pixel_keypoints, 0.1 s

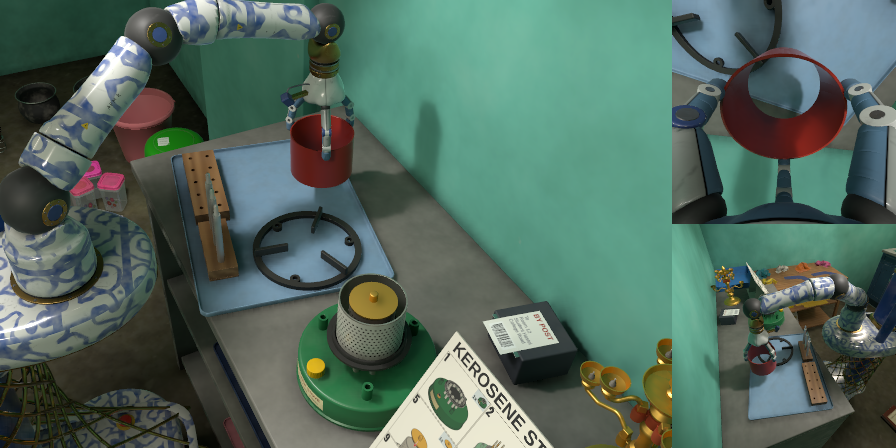R -29 -195 1488, -4 74 67, -12 -67 73, 131, tips 0 -74 147, 64 37 147, -63 37 147. Base. Camera 1052, 4 -74 -68

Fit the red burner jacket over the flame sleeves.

R490281464490386468487330464t500512502i484490503m516490503 B500500500
